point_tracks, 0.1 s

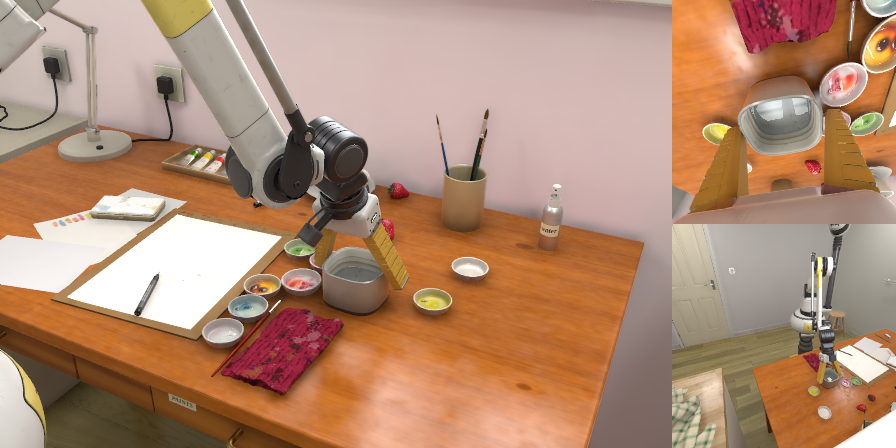R 40 79 1113, 17 68 71, -87 -23 43, 111. Camera 635, 0 -88 -47
0: (348.4, 220.7, 1.028)
1: (397.6, 283.0, 1.085)
2: (324.8, 261.9, 1.141)

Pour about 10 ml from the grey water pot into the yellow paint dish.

0: (348.5, 224.1, 1.031)
1: (397.4, 286.3, 1.088)
2: (324.8, 265.1, 1.144)
